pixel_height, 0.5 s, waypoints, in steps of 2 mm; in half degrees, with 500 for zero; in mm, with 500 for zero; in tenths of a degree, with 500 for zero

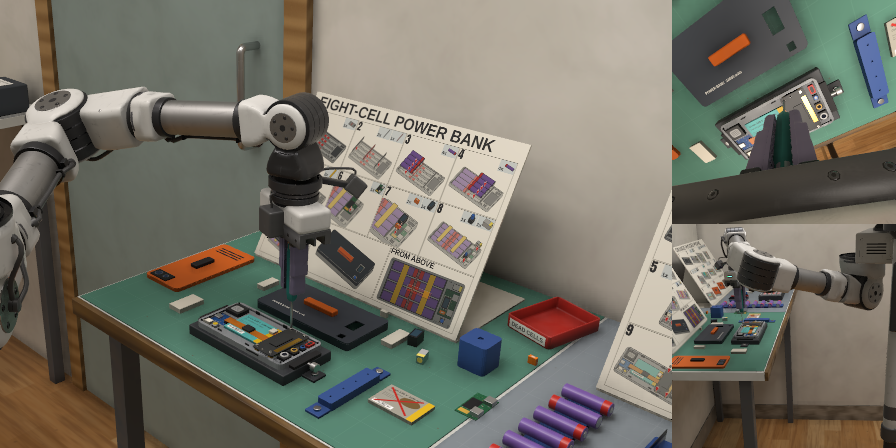R -42 514 1041, -1 100 -1, 52 0 -85, 14. Base. Camera 1466, 1 38 92, 100 -3 0

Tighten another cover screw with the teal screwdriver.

R291277479501385500486
